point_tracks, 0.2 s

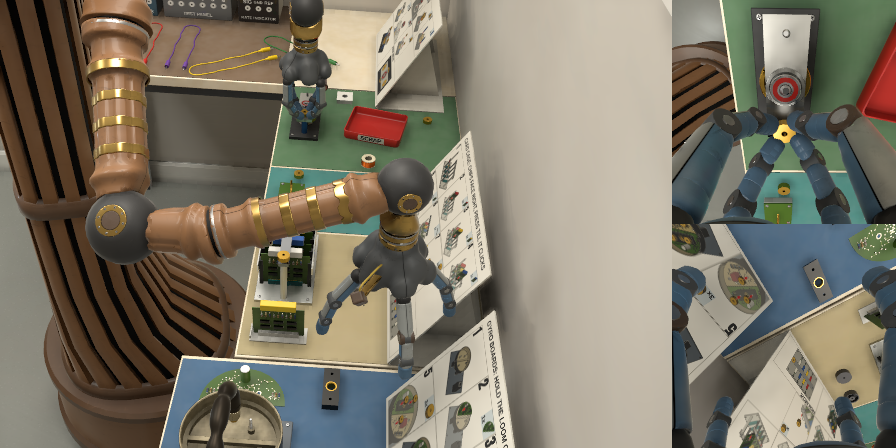R 85 156 1265, -5 74 67, -21 -66 72, 195, tips 0 -110 179, 109 0 179, 0 109 179, -109 0 179. L -81 -292 1946, -4 74 67, 73 -44 52, 16, tips 0 18 178, 17 -4 177, -5 -18 178, -18 4 178. Base. Camera 1973, 5 -74 -67
0: (393.0, 265.6, 1.184)
1: (403.8, 367.5, 1.188)
2: (370.3, 270.4, 1.342)
3: (0.000, -0.110, 0.179)
4: (0.109, 0.000, 0.179)
5: (0.000, 0.109, 0.179)
6: (-0.109, 0.000, 0.179)
10: (304.2, 68.6, 1.865)
11: (308.8, 106.9, 1.955)
12: (298.1, 111.9, 1.936)
13: (0.000, 0.018, 0.178)
14: (0.017, -0.004, 0.177)
15: (-0.005, -0.018, 0.178)
16: (-0.018, 0.004, 0.178)
base: (0.000, 0.000, 0.000)

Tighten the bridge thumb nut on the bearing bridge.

0: (392.9, 265.6, 1.184)
1: (403.7, 367.5, 1.187)
2: (370.3, 270.4, 1.342)
10: (304.6, 68.5, 1.864)
11: (307.3, 108.4, 1.949)
12: (300.2, 110.4, 1.941)
13: (0.000, -0.002, 0.166)
14: (-0.009, 0.003, 0.161)
15: (0.003, 0.009, 0.160)
16: (0.009, -0.002, 0.160)
